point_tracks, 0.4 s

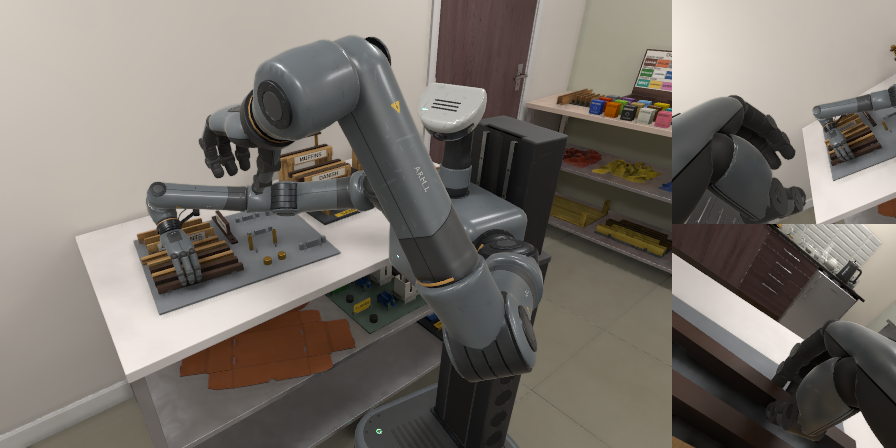R -391 143 1206, 20 94 28, 46 16 -87, 12, tips 17 33 124, 25 61 124, 6 61 124, -14 60 121. L -117 -68 589, -18 65 74, 63 65 -42, 29, tips 17 -24 123, 26 -70 125, 6 -70 124, -15 -70 121. Base. Camera 728, -3 -88 -48
0: (179.7, 234.4, 1.172)
1: (191.9, 273.4, 1.220)
2: (194.0, 276.5, 1.193)
3: (0.017, 0.033, 0.124)
4: (0.025, 0.061, 0.124)
5: (0.006, 0.061, 0.124)
6: (-0.014, 0.060, 0.121)
10: (251.1, 95.2, 0.500)
11: (257.8, 183.7, 0.579)
12: (237.6, 161.5, 0.599)
13: (0.017, -0.024, 0.123)
14: (0.026, -0.070, 0.125)
15: (0.006, -0.070, 0.124)
16: (-0.015, -0.070, 0.121)
base: (0.000, 0.000, 0.000)

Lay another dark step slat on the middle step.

0: (183.6, 203.4, 1.188)
1: (193.3, 244.3, 1.228)
2: (192.2, 246.3, 1.209)
3: (0.019, 0.054, 0.116)
4: (0.024, 0.050, 0.120)
5: (0.006, 0.056, 0.122)
6: (-0.014, 0.057, 0.120)
10: (251.4, 95.1, 0.500)
11: (258.0, 183.5, 0.579)
12: (237.9, 161.5, 0.599)
14: (0.025, -0.069, 0.125)
16: (-0.014, -0.071, 0.121)
